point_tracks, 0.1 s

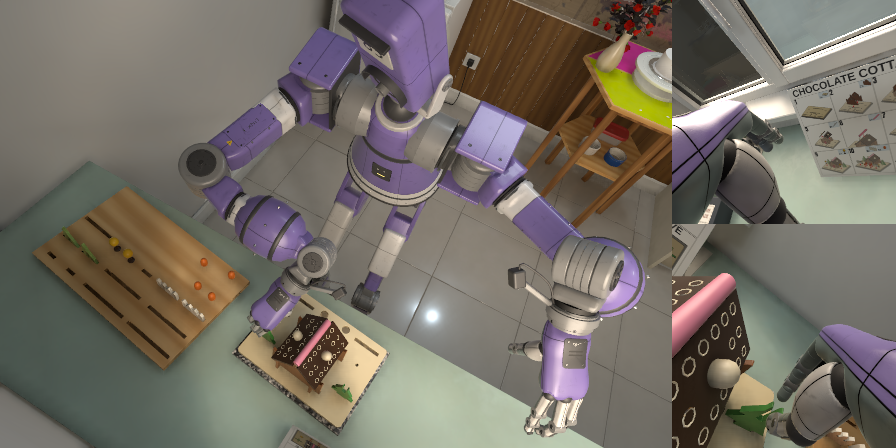R -153 225 992, -30 48 82, -64 53 -55, 5, tips 15 32 124, 15 62 125, 6 43 73, -10 41 66. L 288 249 686, -15 55 82, -3 -83 55, 96, tips 15 12 123, 21 -106 124, 4 -106 125, -13 -107 122. Base. Camera 1057, 14 -55 -82
0: (276.7, 307.2, 0.893)
1: (270.1, 321.2, 0.999)
2: (261.7, 328.7, 0.985)
3: (0.015, 0.032, 0.124)
4: (0.015, 0.062, 0.125)
5: (0.006, 0.043, 0.073)
6: (-0.010, 0.041, 0.066)
10: (568.0, 362.2, 0.588)
11: (513.6, 348.1, 0.719)
12: (533.5, 426.6, 0.654)
13: (0.015, 0.012, 0.123)
14: (0.021, -0.106, 0.124)
15: (0.004, -0.106, 0.125)
16: (-0.013, -0.107, 0.122)
base: (0.000, 0.000, 0.000)

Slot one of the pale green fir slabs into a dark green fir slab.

0: (276.8, 306.4, 0.890)
1: (270.2, 320.4, 0.996)
2: (261.7, 328.1, 0.982)
10: (567.9, 362.2, 0.588)
11: (513.6, 348.2, 0.719)
12: (533.5, 426.7, 0.654)
